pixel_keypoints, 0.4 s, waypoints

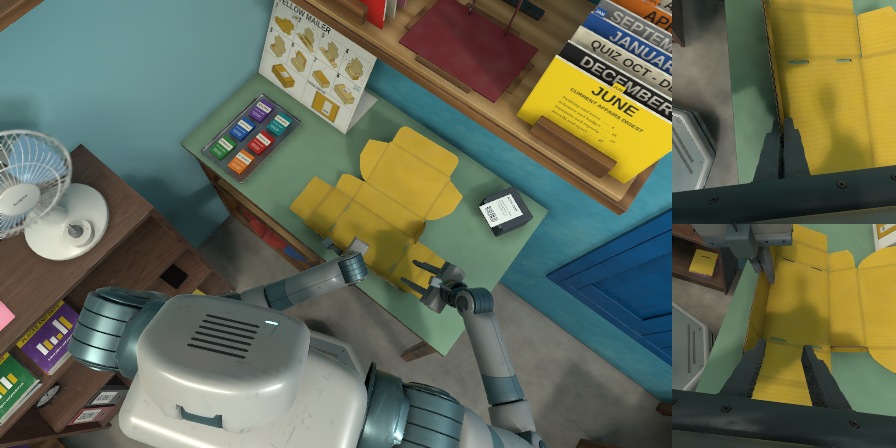R 222 142 1297, -44 -19 88, 58 -80 12, 51. L 39 90 1402, -1 -9 100, 54 -84 -7, 3. Base. Camera 1369, 0 -35 -94

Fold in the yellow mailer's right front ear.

R587619522558605523568585518 L513550503512538503510544502 B500500500
